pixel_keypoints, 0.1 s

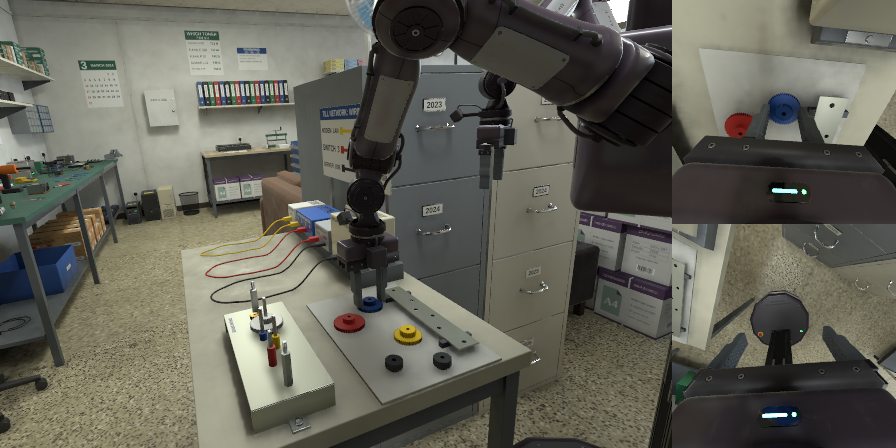R 358 -104 866, 6 96 27, 57 -26 78, 110. L 66 144 743, 6 96 27, 92 -16 36, 40. Base. Camera 372, -5 -96 -27

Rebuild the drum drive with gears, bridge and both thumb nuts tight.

R656351500646439500660425500 L530522500537605490528609510 B500500500
